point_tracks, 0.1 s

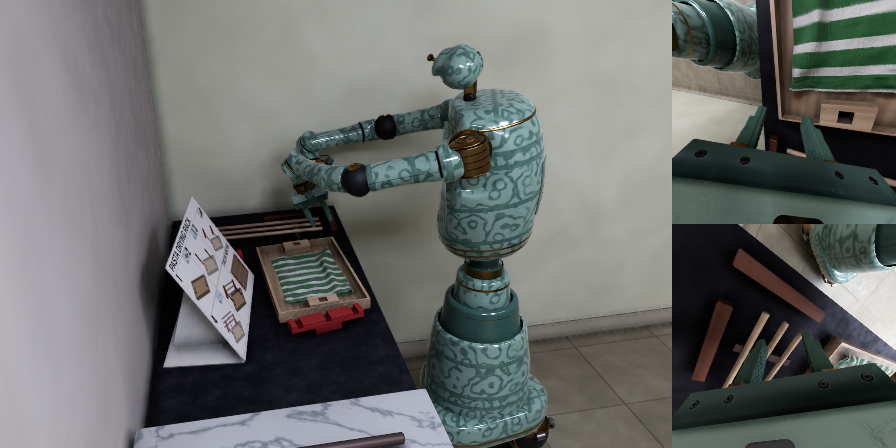R -71 -81 2386, 12 98 17, 80 0 -60, 48. L -49 -13 2168, 37 81 45, -93 32 19, 48. Base. Camera 1002, -3 -91 -41
0: (311.0, 167.5, 2.365)
1: (308.0, 200.8, 2.406)
2: (322.9, 200.4, 2.365)
10: (305.6, 188.3, 2.115)
11: (310.4, 222.4, 2.175)
12: (329.8, 215.6, 2.162)
base: (0.000, 0.000, 0.000)

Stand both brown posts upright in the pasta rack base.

0: (310.6, 167.8, 2.364)
1: (307.6, 201.0, 2.405)
2: (322.5, 200.7, 2.364)
10: (305.0, 188.9, 2.113)
11: (309.9, 222.9, 2.174)
12: (329.2, 216.0, 2.161)
base: (-0.017, -0.009, -0.044)
